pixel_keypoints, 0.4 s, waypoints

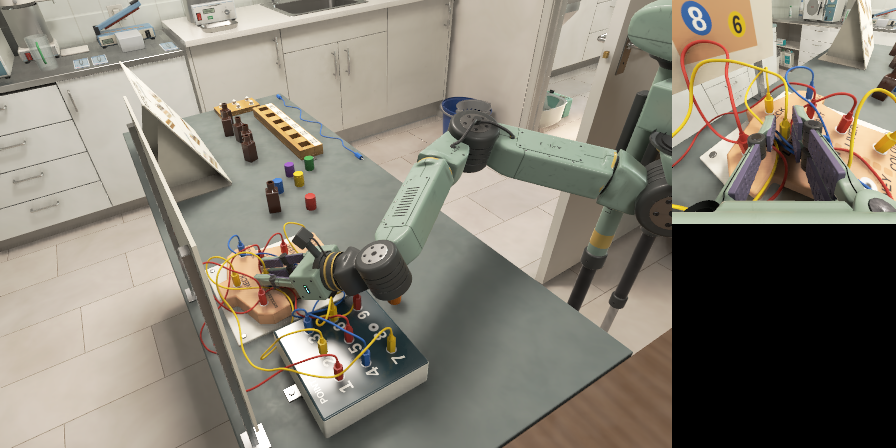R -124 91 797, -80 9 60, 45 -58 68, 20. Base. Camera 611, -7 -79 -60

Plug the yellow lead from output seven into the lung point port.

R491561475433576475447552481 B500500500
